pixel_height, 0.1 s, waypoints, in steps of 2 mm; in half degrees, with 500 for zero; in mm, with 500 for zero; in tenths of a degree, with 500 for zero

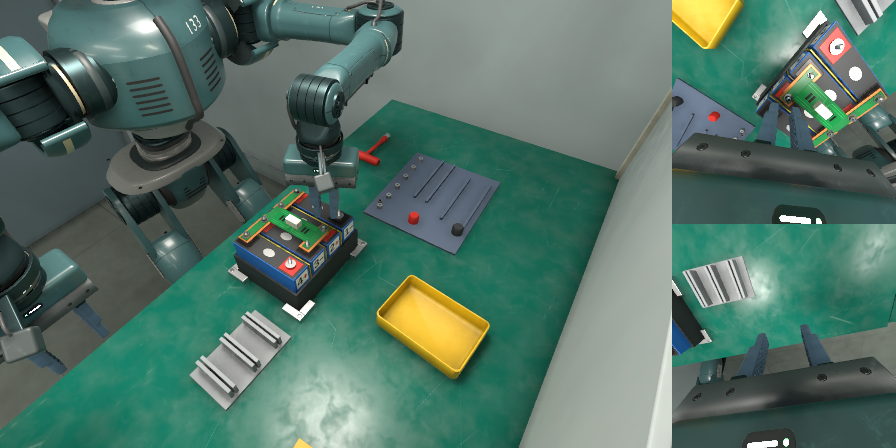R -335 434 210, 0 100 0, -59 0 -81, 46. L -37 475 473, 0 100 0, -99 0 14, 17. Base. Camera 1425, -3 73 68, 100 4 0

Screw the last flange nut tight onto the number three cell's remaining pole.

R076344496500501500500 L333200477501474500500 B500500500
